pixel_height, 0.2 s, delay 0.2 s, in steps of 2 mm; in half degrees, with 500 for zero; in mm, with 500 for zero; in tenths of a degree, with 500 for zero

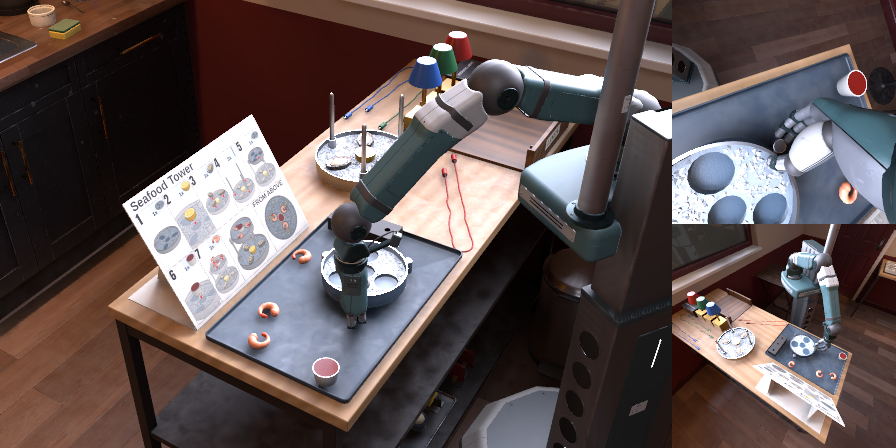R 41 1130 1244, 7 80 60, -10 60 -79, 29, tips 15 25 124, 24 68 125, 6 71 125. Base. Camera 2016, 0 60 80, 100 1 0

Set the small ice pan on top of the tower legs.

R358299448500500499485t503525492i498490497m500487495 B500500500
